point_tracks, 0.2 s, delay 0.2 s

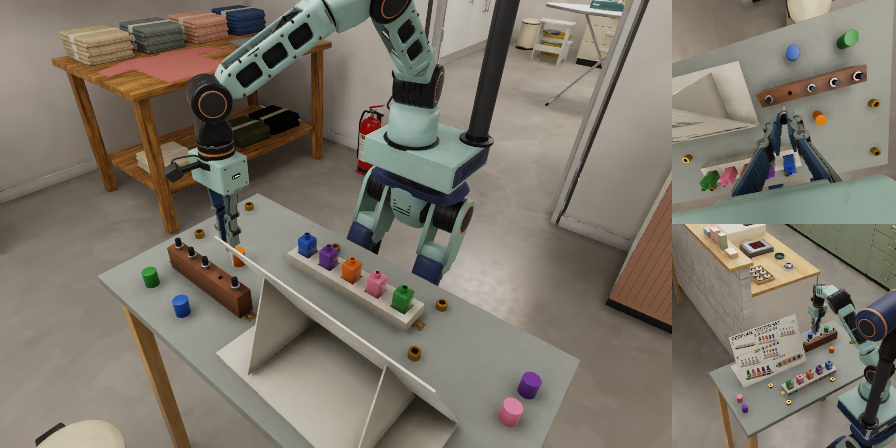R -216 23 875, -2 82 57, -77 -38 51, 11. Base. Camera 701, 2 -81 -58
0: (220.3, 182.3, 0.807)
1: (232.9, 237.6, 0.867)
2: (222.9, 231.5, 0.883)
base: (0.000, 0.000, 0.000)

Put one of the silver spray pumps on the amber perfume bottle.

0: (272.0, 172.6, 0.811)
1: (279.2, 227.0, 0.875)
2: (272.3, 223.2, 0.885)
